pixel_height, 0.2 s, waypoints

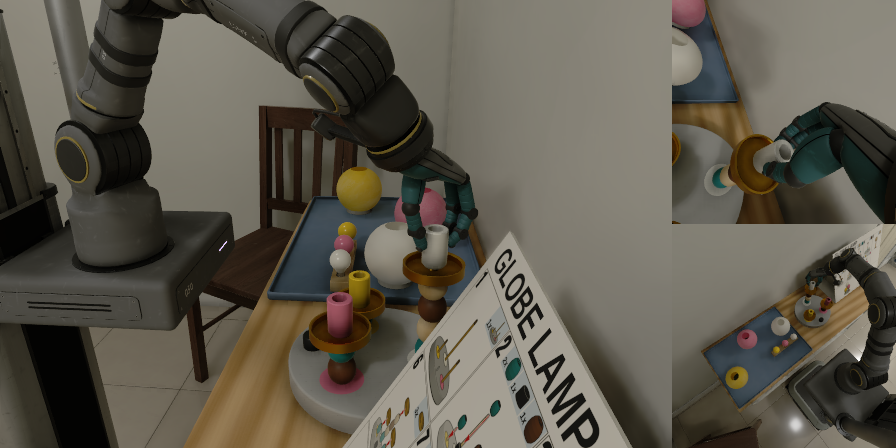R 103 219 495, 2 100 1, 90 -2 43, 20, tips 13 23 104, 17 56 105, 4 55 105. Base. Camera 410, -1 38 93, 100 3 0

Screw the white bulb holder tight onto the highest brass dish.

R434237190500548500485t503524492i500484495m500491497 B500500500
